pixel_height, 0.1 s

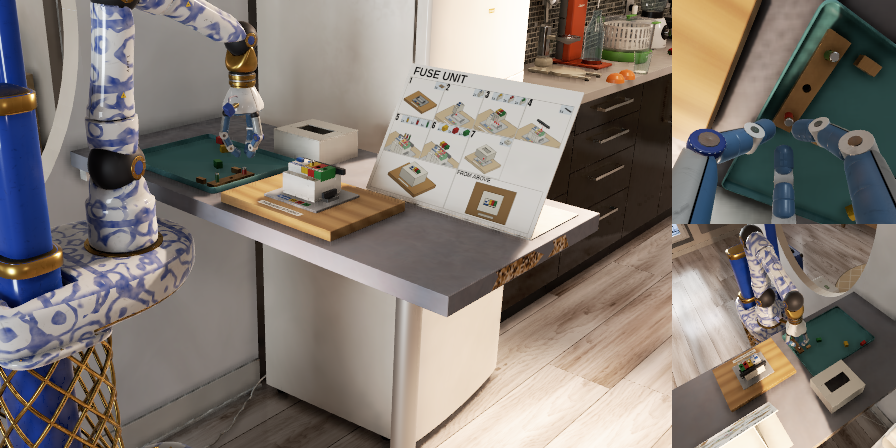R -203 541 1812, 1 100 -1, -72 1 69, 17, tips 0 -17 147, 14 9 147, -15 8 147. Base. Camera 614, 0 37 93, 100 -1 0

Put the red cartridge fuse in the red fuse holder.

R242150068501500501499i500500500m500500500 B500500500
